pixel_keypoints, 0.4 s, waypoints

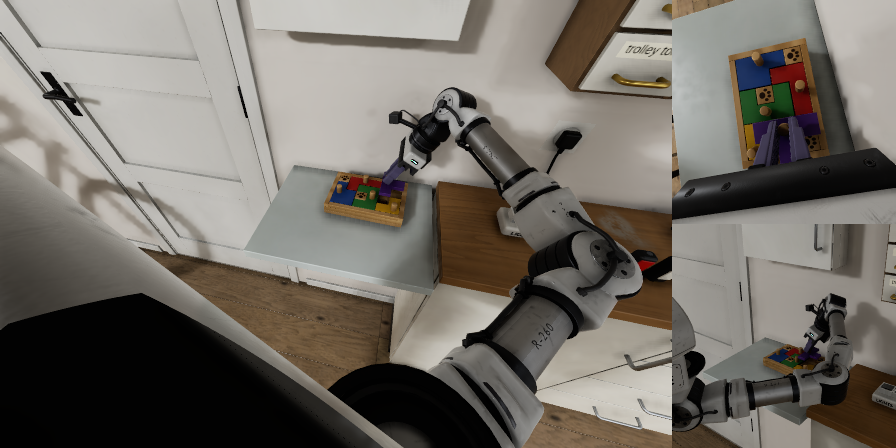R 144 -128 686, -45 50 74, 24 -73 64, 14. Camera 522, 0 -67 -75

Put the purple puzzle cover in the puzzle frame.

R581384512551435517551428504
